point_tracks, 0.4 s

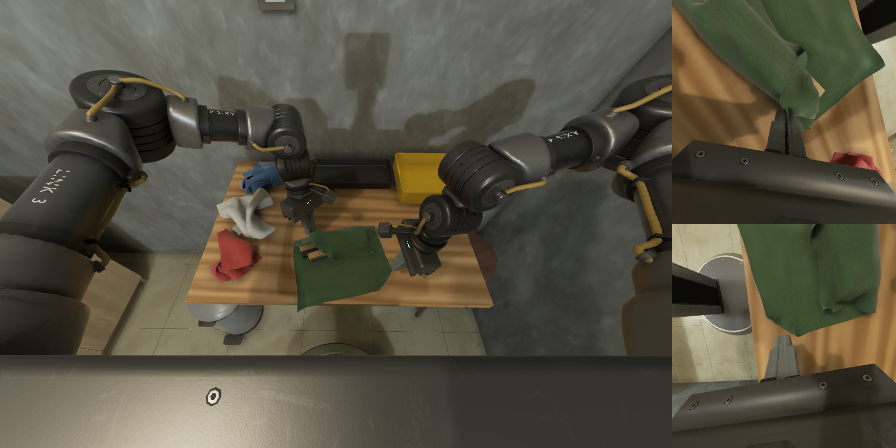R 147 100 553, -21 56 80, -15 -83 54, 0. L -74 16 651, 11 75 65, -65 55 -52, 2. Base. Head 0 55. Camera 602, 0 -57 -82
0: (421.3, 239.8, 0.457)
1: (397.0, 268.4, 0.548)
2: (394.5, 260.7, 0.558)
10: (300.4, 193.5, 0.572)
11: (306.3, 230.8, 0.645)
12: (311.7, 226.5, 0.657)
base: (0.000, 0.000, 0.000)
head: (0.001, 0.961)

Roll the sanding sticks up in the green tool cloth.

0: (421.4, 239.9, 0.456)
1: (397.0, 268.5, 0.547)
2: (394.6, 260.8, 0.558)
10: (300.4, 193.6, 0.572)
11: (302.6, 233.6, 0.638)
12: (315.0, 223.8, 0.664)
